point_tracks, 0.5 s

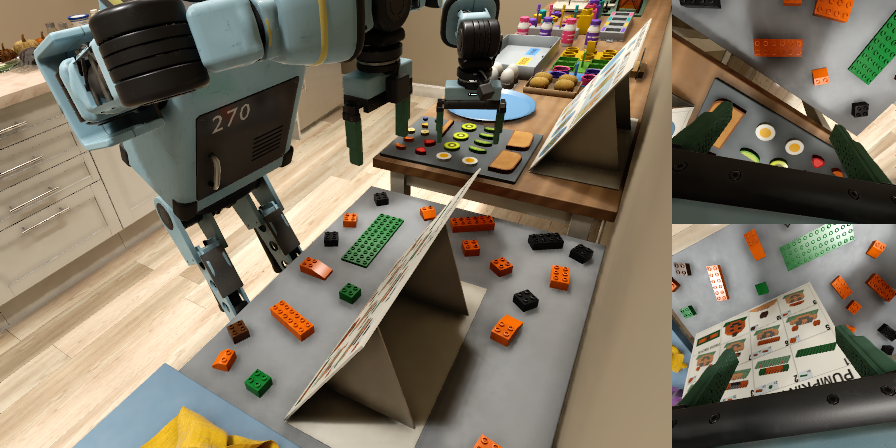R 71 -132 735, 8 81 58, 66 -48 58, 110. L 292 -193 1010, 7 81 58, -98 -6 20, 110. Base. Camera 652, -8 -81 -58
0: (377.4, 66.3, 0.666)
1: (353.4, 157.1, 0.698)
2: (402.3, 127.0, 0.773)
10: (472.1, 82.6, 0.940)
11: (436.5, 135.3, 1.023)
12: (497.1, 136.8, 0.997)
base: (0.000, 0.000, 0.000)

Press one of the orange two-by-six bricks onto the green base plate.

0: (353.9, 106.8, 0.684)
1: (334.1, 191.2, 0.721)
2: (379.3, 162.4, 0.786)
10: (472.0, 82.5, 0.940)
11: (436.3, 135.2, 1.023)
12: (496.9, 136.7, 0.997)
